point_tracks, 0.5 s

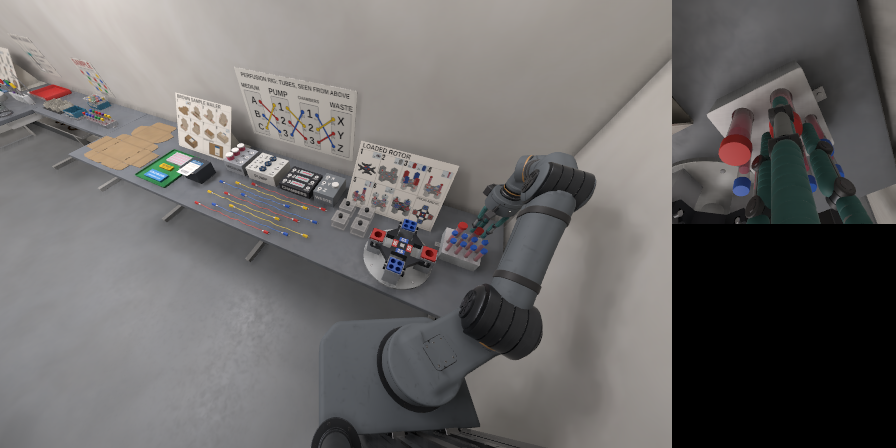R 562 25 876, 0 61 79, 99 12 -10, 33. Base. Camera 1631, 0 -61 -79
0: (496.0, 209.0, 0.781)
1: (471.5, 228.5, 0.879)
2: (485.7, 230.2, 0.874)
base: (0.000, 0.000, 0.000)

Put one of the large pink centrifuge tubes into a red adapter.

0: (508.7, 193.9, 0.723)
1: (481.6, 216.6, 0.820)
2: (495.7, 218.2, 0.816)
